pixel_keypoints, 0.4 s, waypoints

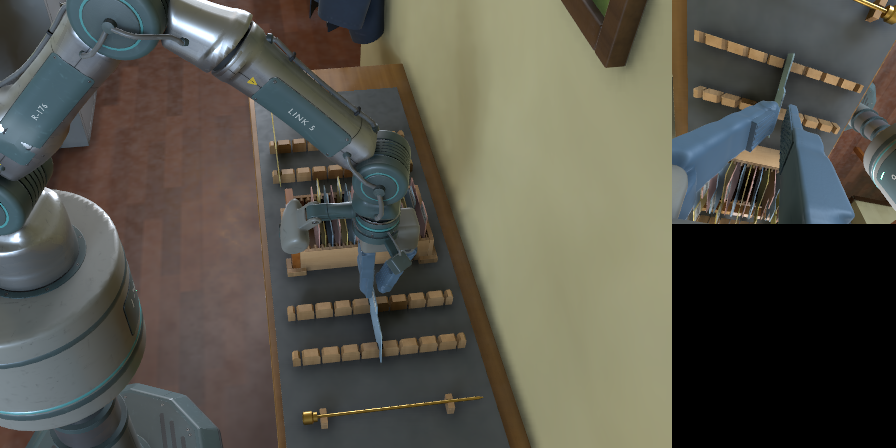R 55 96 1161, -2 69 73, -99 8 -11, 8. Base. Camera 1041, 1 -69 -73

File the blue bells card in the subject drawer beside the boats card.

R540517501546593501525596501 B500500500
